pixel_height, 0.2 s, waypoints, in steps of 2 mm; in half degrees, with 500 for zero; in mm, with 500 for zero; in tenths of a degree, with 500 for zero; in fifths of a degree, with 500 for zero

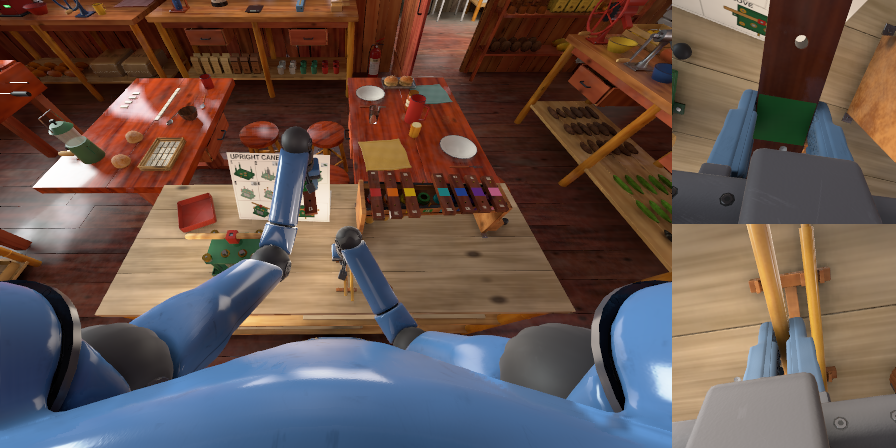R 33 795 342, -2 99 12, 100 1 3, 10. L -97 591 536, 2 98 22, 99 -5 14, 41. Base. Head 0 57. Camera 1674, 0 84 54, 100 0 0

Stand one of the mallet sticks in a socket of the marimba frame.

R350255455517497502490 L307185542500500500490 B500500500
